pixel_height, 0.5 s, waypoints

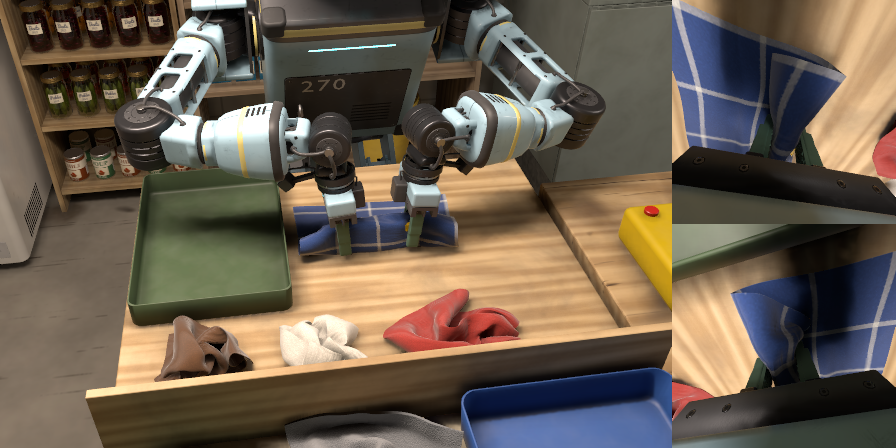R 3 813 974, 10 99 -7, -14 8 99, 27. L 123 810 992, -10 99 -8, 13 -6 -99, 27. Base. Camera 832, -1 62 78, 100 1 0

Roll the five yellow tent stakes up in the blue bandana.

R347242024460500494495 L414233026460500494495 B500500500
